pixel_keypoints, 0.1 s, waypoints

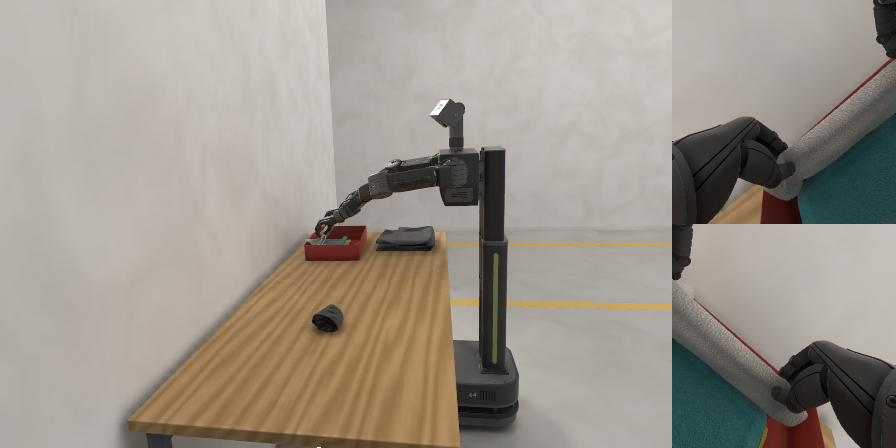R -37 11 2529, -29 92 27, -94 -33 9, 2, tips 15 35 103, 18 49 105, 3 49 105, -11 44 102, -23 46 92. L -68 54 2346, -29 92 27, 94 32 -9, 2, tips 14 -36 103, 17 -51 105, 3 -49 105, -11 -45 102, -23 -47 92. Base. Camera 676, -6 -97 -22

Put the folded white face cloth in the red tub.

R505476501499509500497508500t500510496i499493498m500497499r500500500l500500500 L498488501492523501490522500t501492497i500508498m500503500r500499500l500499500 B500501500
